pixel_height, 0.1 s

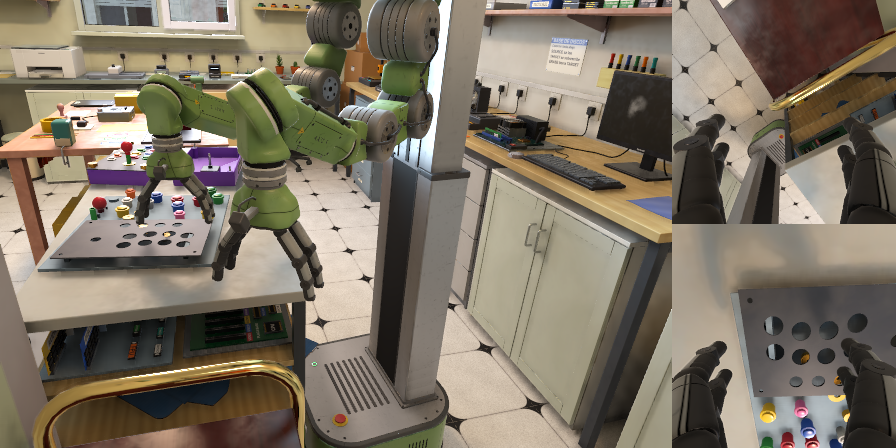R -339 406 924, 0 100 0, -100 0 -9, 126, tips 18 -72 146, 18 72 147, -18 72 147, -18 -72 147. L -91 356 592, 0 100 0, -95 0 31, 126, tips 18 74 147, 18 -74 147, -18 -74 147, -18 74 147. Base. Camera 494, 1 41 91, 100 -3 0

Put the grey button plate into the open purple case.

R175215087t500500500i500500500m500500500r500500500 L267275138 B500500500
